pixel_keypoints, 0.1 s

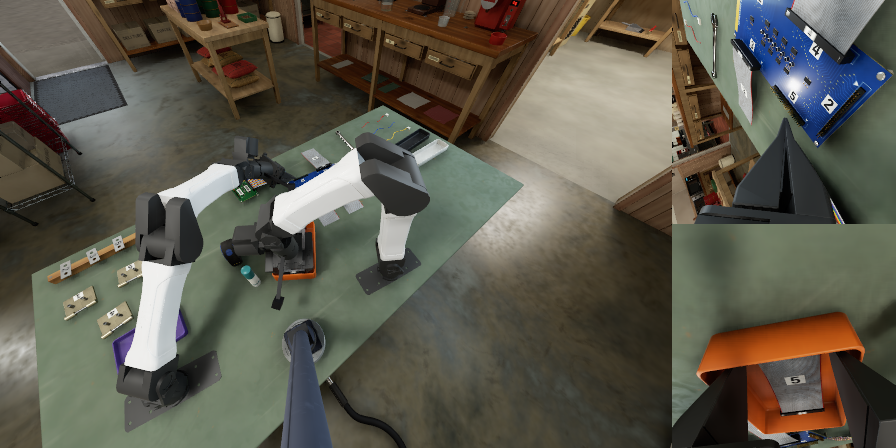R -123 136 648, -1 33 94, -100 7 -3, 75. L -157 -170 816, 45 -19 87, -47 78 41, 0. Camera 634, 0 -56 -83

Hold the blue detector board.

R449559500 L433429500455433500457426500
